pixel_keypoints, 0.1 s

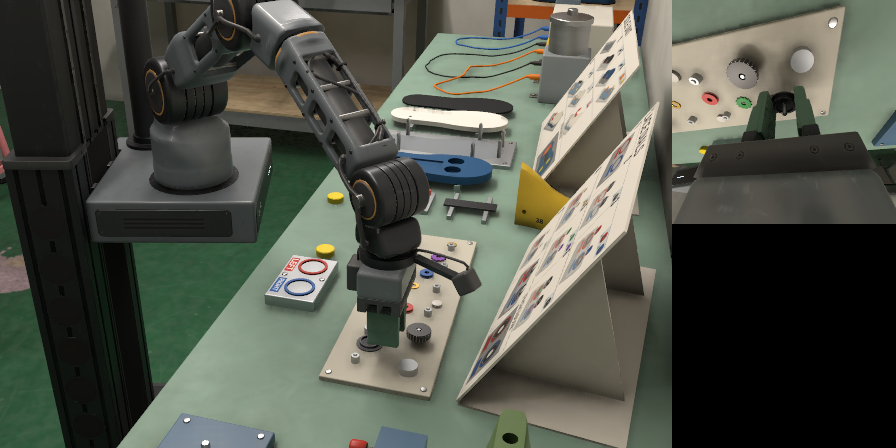R 64 131 983, 2 89 46, -29 44 -85, 26. Base. Camera 1469, -1 -89 -46

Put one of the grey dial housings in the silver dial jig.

R526505533529615527522639536 B500500500
